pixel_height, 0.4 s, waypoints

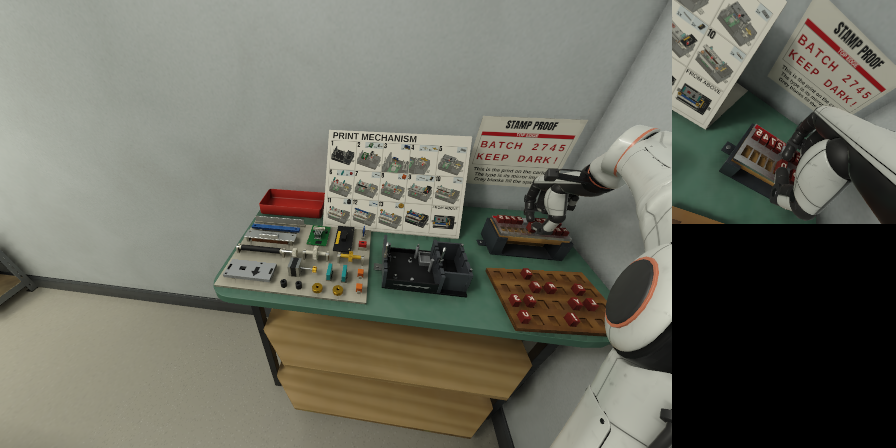R 530 443 578, 0 100 0, 18 0 98, 5, tips 24 47 155, 25 84 157, 9 64 89, -14 61 79, -31 59 72. Base. Camera 535, 0 60 80, 100 0 0

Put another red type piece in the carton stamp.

R530227083500501500495t501506497i501495498m500500500r500500500l501500500 B500500500
